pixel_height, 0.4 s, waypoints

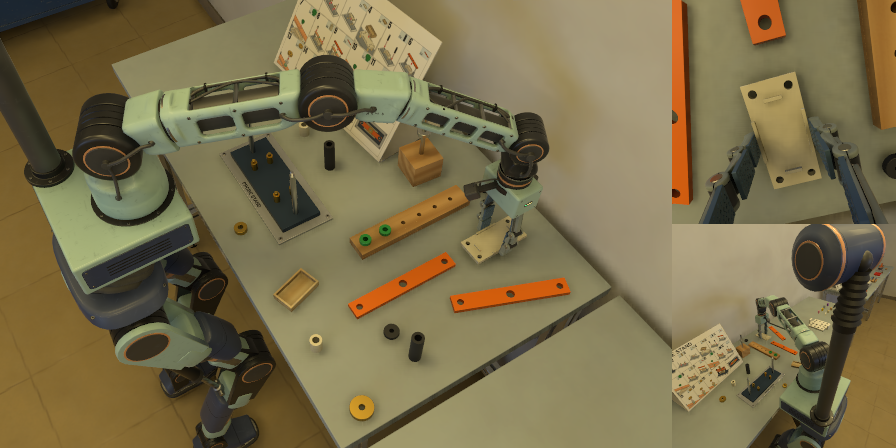R 310 1135 794, -1 100 0, -52 0 85, 57. Base. Camera 1168, -1 81 59, 100 1 0

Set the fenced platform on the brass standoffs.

R435200089500454500491 B500500500
